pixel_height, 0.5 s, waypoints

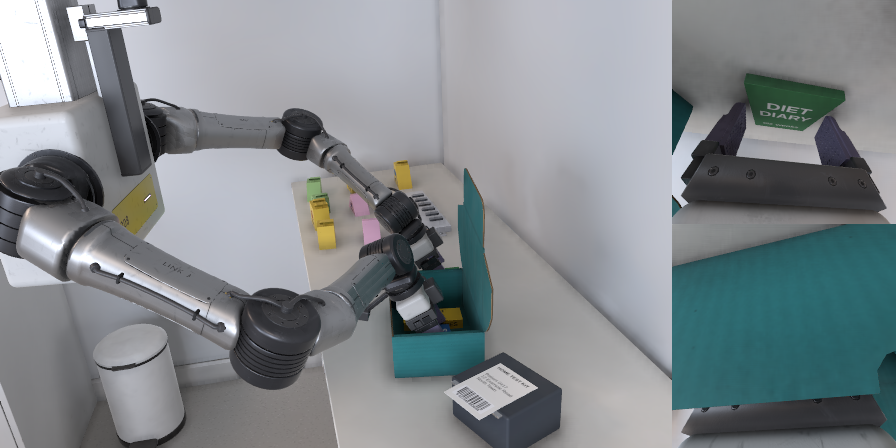R 123 611 933, 46 89 -3, 5 0 100, 69. L 172 633 1212, 51 86 0, -1 0 100, 86. Base. Camera 657, -4 38 92, 100 10 0

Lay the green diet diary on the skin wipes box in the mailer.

R435324058500500500513 L437265034500499500485 B500501500
